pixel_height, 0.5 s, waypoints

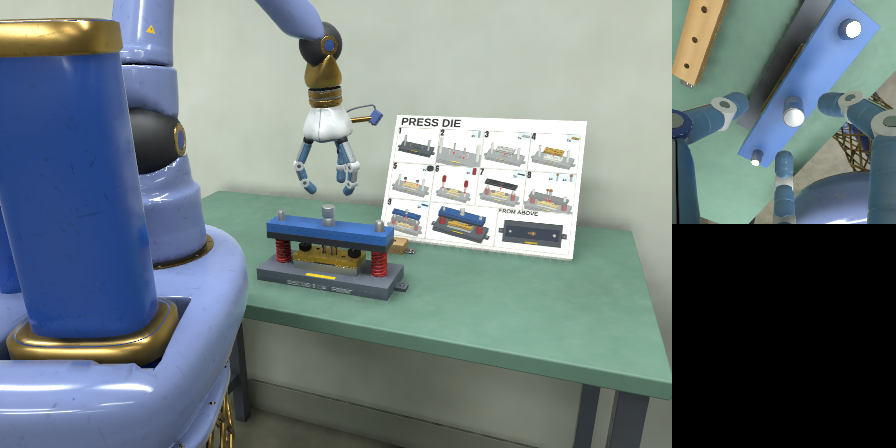R -12 278 991, 6 100 6, -35 8 -93, 65, tips 0 -41 146, 35 20 146, -35 20 146. Base. Camera 469, -1 34 94, 100 3 0

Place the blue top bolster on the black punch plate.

R367122294531474448505t500498500i503501500m498501500 B500500500
